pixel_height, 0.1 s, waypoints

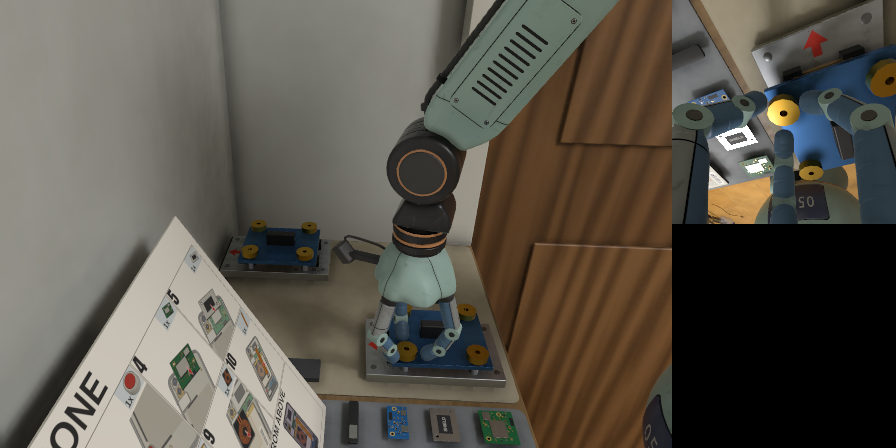R 100 462 498, 1 100 0, 80 0 60, 32, tips 0 -24 147, 21 11 147, -21 12 146. Base. Camera 519, 1 50 86, 100 -2 0

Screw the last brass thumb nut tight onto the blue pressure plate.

R407344054499434500501t500499500i501501500m500500500 B500500500
